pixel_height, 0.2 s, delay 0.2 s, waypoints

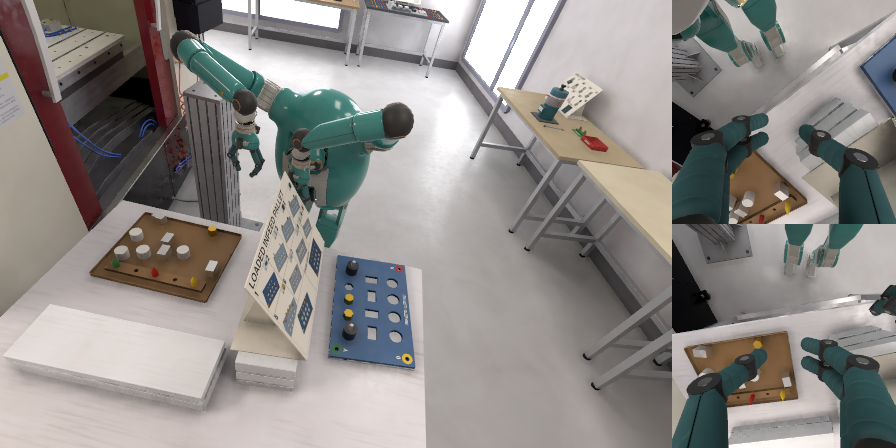R -200 695 991, -1 100 0, 96 1 -28, 37, tips 0 -27 145, 12 26 146, -12 27 146. L -19 775 964, -1 100 1, 62 1 -78, 33, tips 0 25 145, 12 -25 147, -12 -25 147. Base. Camera 969, 10 67 74, 99 -15 0

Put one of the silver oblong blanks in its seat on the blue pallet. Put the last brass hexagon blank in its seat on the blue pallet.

R229177246500500500499t500501500i500499500m500499500 L279200181500499499499t500499500i500500500m500500500 B500499500
